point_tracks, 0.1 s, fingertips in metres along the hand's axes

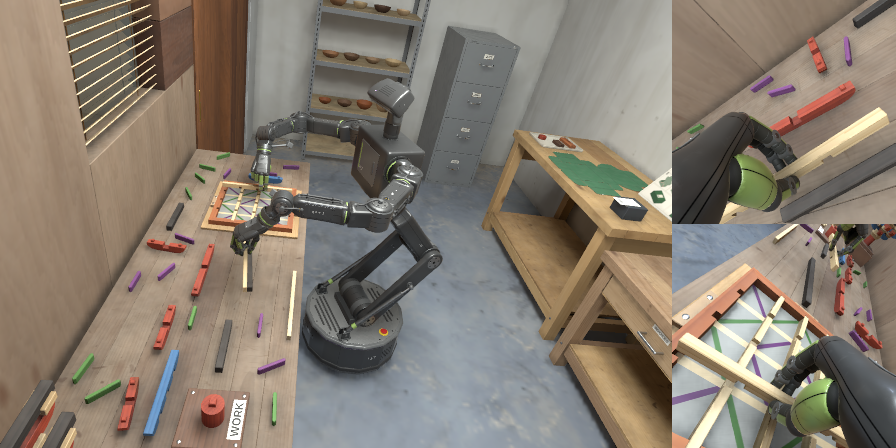R -306 -157 1831, -16 83 54, 2 55 -83, 8, tips 15 34 124, 24 56 126, 6 57 125, -10 43 56, -22 42 51. L -292 86 1398, -14 82 55, 98 2 22, 8, tips 16 -35 124, 24 -58 126, 7 -58 125, -10 -43 56, -22 -42 51. Base. Camera 984, 14 -83 -54
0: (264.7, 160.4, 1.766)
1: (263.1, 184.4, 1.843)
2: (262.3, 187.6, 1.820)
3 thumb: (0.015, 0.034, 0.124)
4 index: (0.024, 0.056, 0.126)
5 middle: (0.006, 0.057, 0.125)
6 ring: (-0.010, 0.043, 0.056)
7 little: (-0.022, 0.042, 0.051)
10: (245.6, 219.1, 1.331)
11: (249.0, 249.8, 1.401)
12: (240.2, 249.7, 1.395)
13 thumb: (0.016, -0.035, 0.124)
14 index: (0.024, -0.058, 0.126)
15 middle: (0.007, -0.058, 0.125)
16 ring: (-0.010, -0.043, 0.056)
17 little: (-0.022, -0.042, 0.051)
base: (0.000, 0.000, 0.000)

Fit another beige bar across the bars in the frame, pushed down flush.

0: (265.4, 161.5, 1.774)
1: (263.6, 186.4, 1.844)
2: (263.0, 188.5, 1.827)
3 thumb: (0.016, 0.044, 0.121)
4 index: (0.023, 0.050, 0.124)
5 middle: (0.006, 0.053, 0.123)
10: (245.7, 219.1, 1.331)
11: (247.8, 249.8, 1.400)
12: (241.5, 249.7, 1.395)
13 thumb: (0.017, -0.045, 0.121)
14 index: (0.023, -0.053, 0.124)
15 middle: (0.006, -0.054, 0.123)
